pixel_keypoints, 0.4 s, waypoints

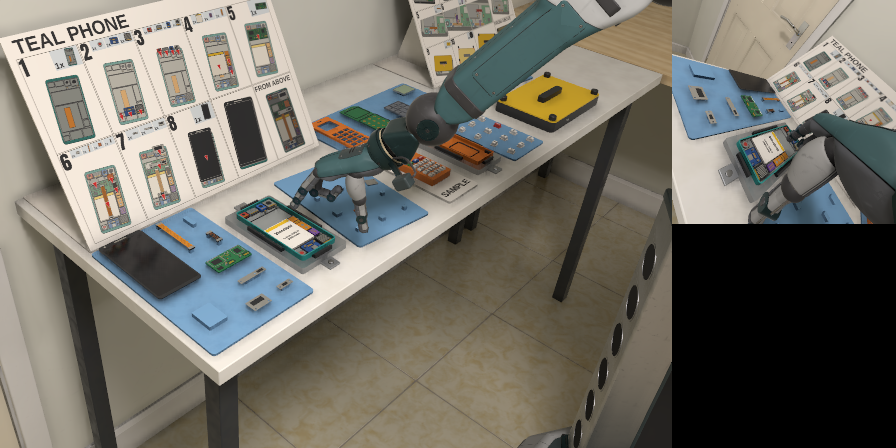R -11 -16 1131, -18 78 60, -94 -32 13, 72, tips 15 -12 123, 15 106 124, 6 44 74. Base. Camera 1507, 7 -81 -58

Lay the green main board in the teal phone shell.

R506390500518497501467471500t500500500i500500500m500500500 B592495437
